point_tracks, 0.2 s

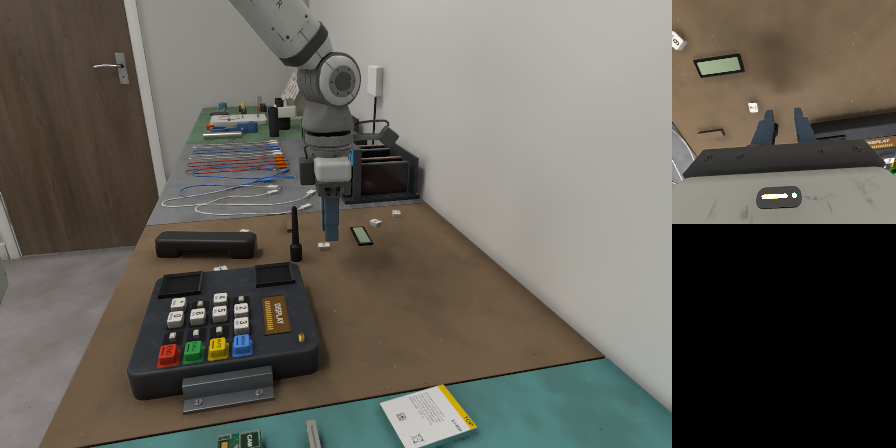R -9 7 668, 0 92 40, 14 39 -91, 28. Base. Camera 339, 0 -92 -40
0: (328.4, 152.5, 0.620)
1: (327.3, 221.3, 0.690)
2: (331.2, 233.6, 0.646)
base: (0.000, 0.000, 0.000)

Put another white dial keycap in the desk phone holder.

0: (323.1, 154.1, 0.661)
1: (323.1, 218.7, 0.731)
2: (326.0, 230.2, 0.687)
